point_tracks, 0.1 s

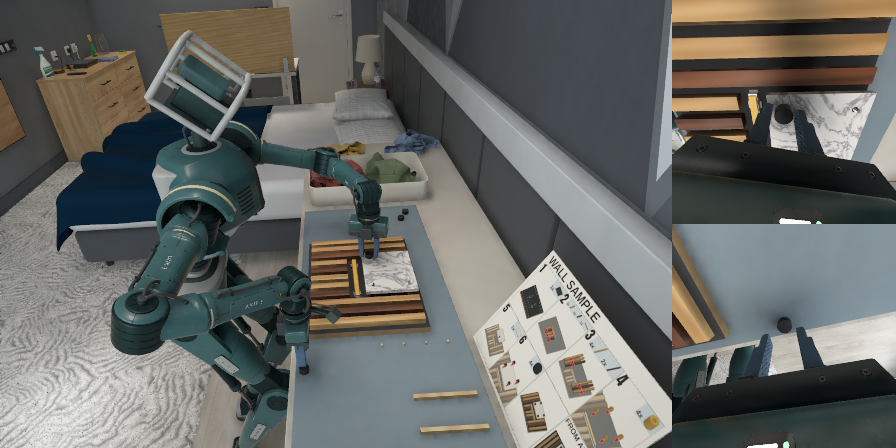R -79 301 1016, 5 85 52, 3 52 -85, 35. L 100 88 1324, 6 85 53, 97 7 -21, 32. Base. Camera 858, -5 -85 -53
0: (296.0, 314.5, 0.953)
1: (301.5, 343.7, 1.039)
2: (300.6, 362.1, 0.992)
10: (367.5, 218.1, 1.261)
11: (376.6, 252.6, 1.319)
12: (359.7, 251.2, 1.329)
base: (0.000, 0.000, 0.000)

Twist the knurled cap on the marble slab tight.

10: (367.5, 218.1, 1.261)
11: (371.2, 251.7, 1.324)
12: (364.6, 252.4, 1.323)
